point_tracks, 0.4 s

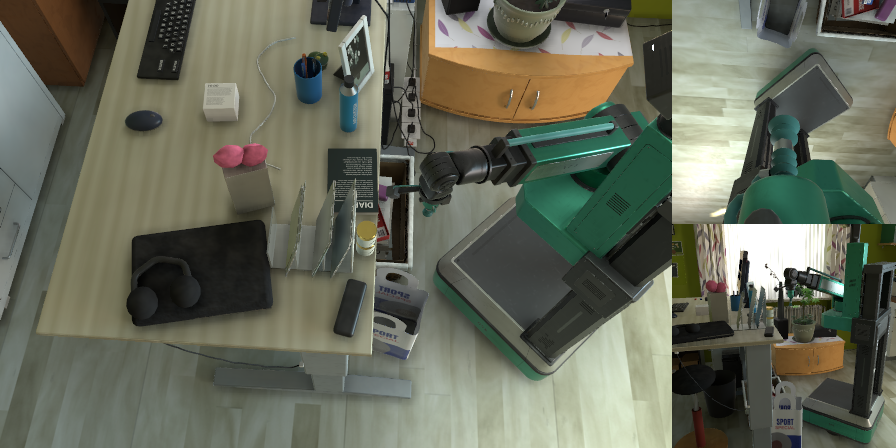R 217 -28 1450, 1 42 91, -24 -88 41, 40. Camera 2346, -1 -42 -91
0: (433.5, 187.3, 1.341)
1: (430.5, 222.5, 1.438)
2: (422.8, 200.5, 1.462)

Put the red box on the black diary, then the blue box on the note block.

0: (430.9, 196.0, 1.378)
1: (428.2, 229.7, 1.474)
2: (420.8, 208.1, 1.499)
